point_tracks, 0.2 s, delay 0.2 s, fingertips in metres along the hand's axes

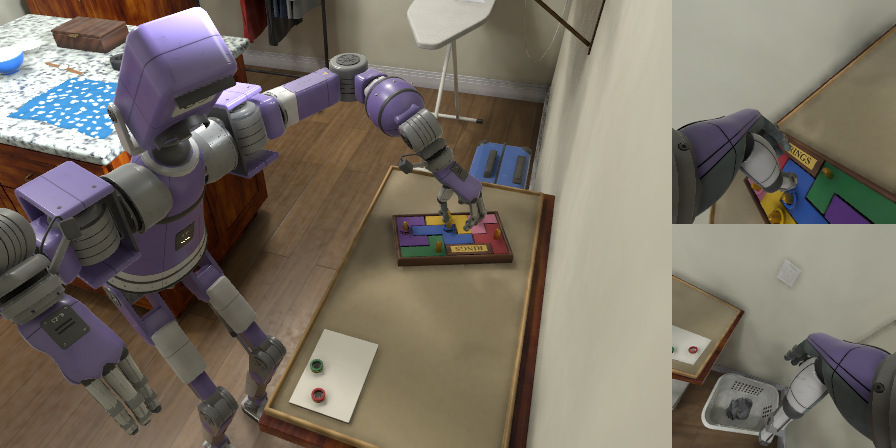R -269 198 632, 5 74 67, 80 37 -47, 96, tips 15 -12 123, 21 106 124, 4 106 125, -13 107 122. L 268 -9 1123, 5 74 67, -88 -28 38, 34, tips 15 -22 125, 24 -71 126, 6 -71 125, -10 -40 66. Base. Camera 854, -5 -74 -67
0: (82.1, 323.3, 0.552)
1: (91.7, 359.5, 0.659)
2: (148.2, 407.3, 0.605)
3 thumb: (0.015, -0.012, 0.123)
4 index: (0.021, 0.106, 0.124)
5 middle: (0.004, 0.106, 0.125)
6 ring: (-0.013, 0.107, 0.122)
10: (462.6, 175.5, 1.042)
11: (444.6, 215.8, 1.133)
12: (468.2, 222.5, 1.113)
13 thumb: (0.015, -0.022, 0.125)
14 index: (0.024, -0.071, 0.126)
15 middle: (0.006, -0.071, 0.125)
16 ring: (-0.010, -0.040, 0.066)
base: (0.000, 0.000, 0.000)

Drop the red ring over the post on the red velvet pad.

0: (82.0, 323.1, 0.552)
1: (91.7, 359.4, 0.659)
2: (148.2, 407.1, 0.605)
10: (432.4, 205.2, 0.978)
11: (416.0, 244.9, 1.069)
12: (440.0, 253.8, 1.046)
16 ring: (-0.010, -0.040, 0.065)
